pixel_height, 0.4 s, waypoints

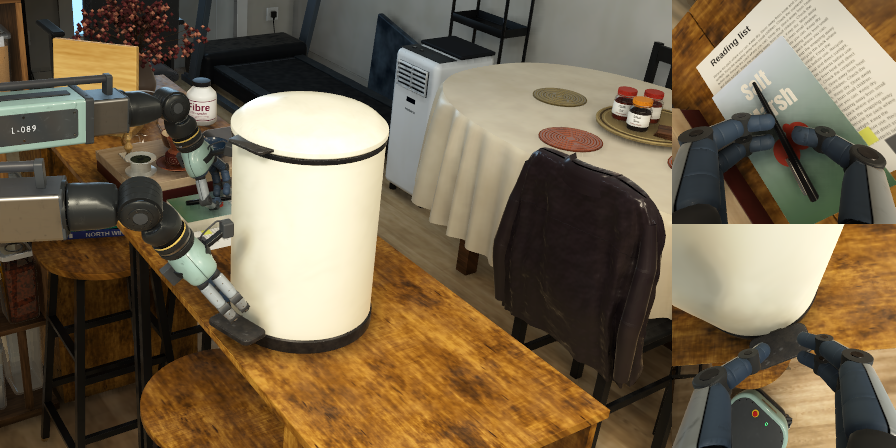R -119 770 1209, 50 82 29, 50 0 -86, 29, tips 0 -24 145, 12 22 146, -12 22 146. L -189 834 1703, 39 90 17, -13 24 -96, 16, tips 0 16 128, 12 -17 131, -12 -17 131. Camera 864, 3 46 89, 100 -6 0

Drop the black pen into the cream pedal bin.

R230302093500500500498t500502500i500498500m500498500 L220199031501500500499t500499502i500503500m500503500
